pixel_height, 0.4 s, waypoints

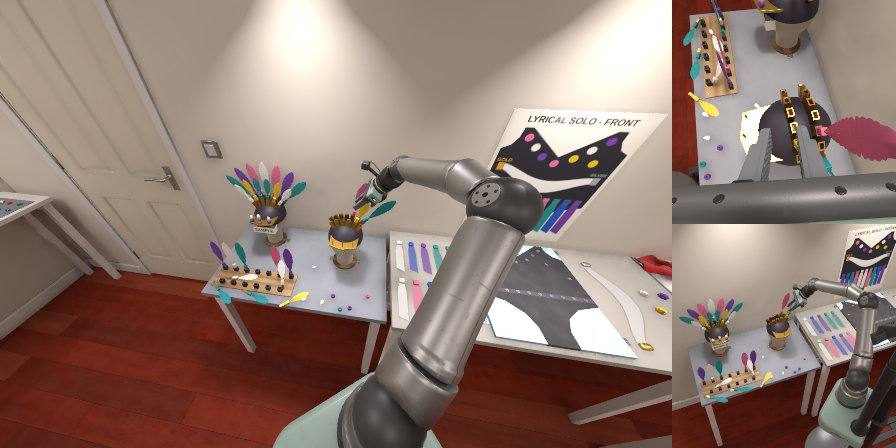R 82 486 700, -55 78 29, 31 -13 94, 24. Base. Head -27 40. Camera 875, 0 64 77, 100 0 0

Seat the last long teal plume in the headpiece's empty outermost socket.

R319221333491540496500 B500500500
